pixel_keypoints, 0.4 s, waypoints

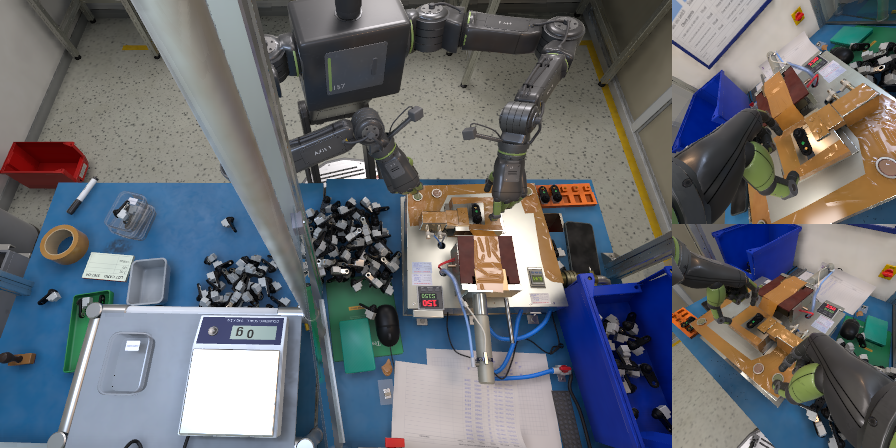R 206 -114 965, 47 4 88, 33 92 -22, 6, tips 15 32 125, 16 62 126, 6 44 74, -10 41 66, -22 39 60. L 385 -52 949, 3 42 91, 2 -91 42, 41, tips 15 -8 117, 15 -85 117, 6 -43 74, -10 -40 66, -21 -40 59. Base. Camera 1014, -3 -41 -91

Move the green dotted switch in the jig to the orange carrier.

R565421501576423501582441500t500500500i500500500m500500500r500500499l500500500 L656451515638466515642502515t500500500i500500500m500500500r500500499l500500500 B500500500
